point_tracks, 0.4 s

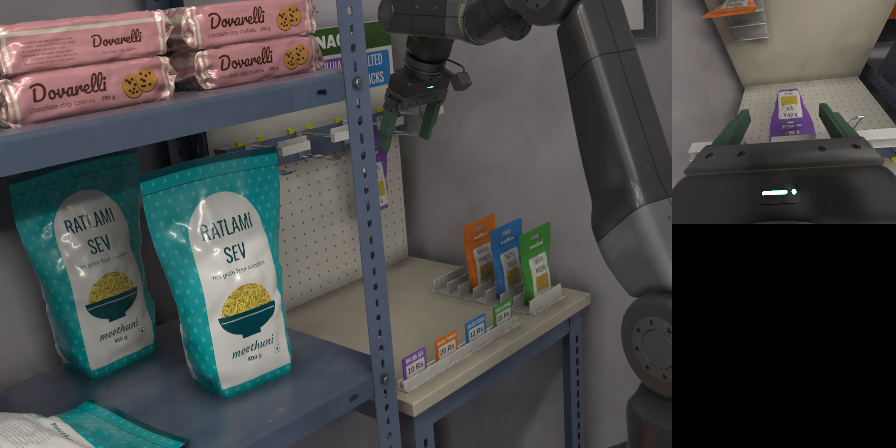R 123 -153 1402, -18 83 52, -71 25 -65, 100. Base. Camera 547, -10 -96 -27
0: (420.7, 73.0, 1.339)
1: (426.3, 130.4, 1.440)
2: (381.7, 142.8, 1.363)
base: (0.000, 0.000, 0.000)

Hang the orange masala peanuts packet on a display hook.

0: (464.7, 103.3, 1.342)
1: (468.8, 158.1, 1.445)
2: (424.5, 173.2, 1.364)
